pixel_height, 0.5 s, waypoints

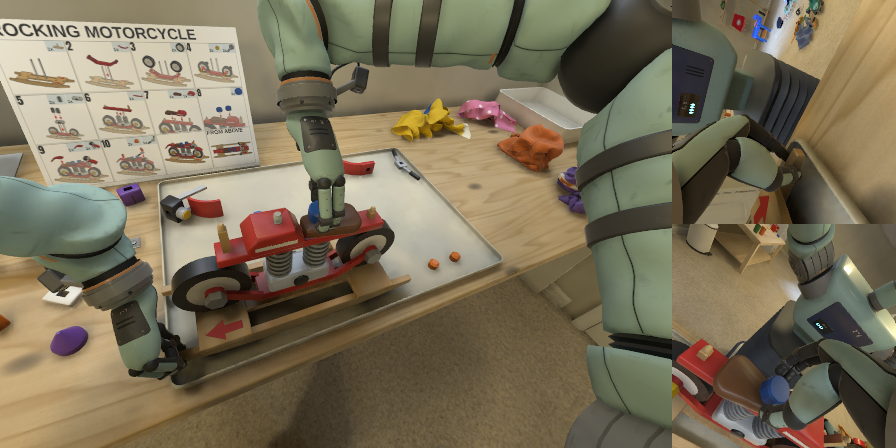R 14 253 258, 0 100 -1, 27 -1 -96, 38, tips 13 14 104, 20 64 105, 6 64 105. L -157 421 125, 31 94 13, -39 0 92, 0, tips 13 -31 104, 13 -50 105, 5 -38 53. Base. Head -25 31. Camera 453, 10 73 68, 99 -13 0

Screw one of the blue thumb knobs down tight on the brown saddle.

R320208201501398499499t500500500i500500500m500500500 L178354033500500500499t502484494i503515494m500500500 B500500500
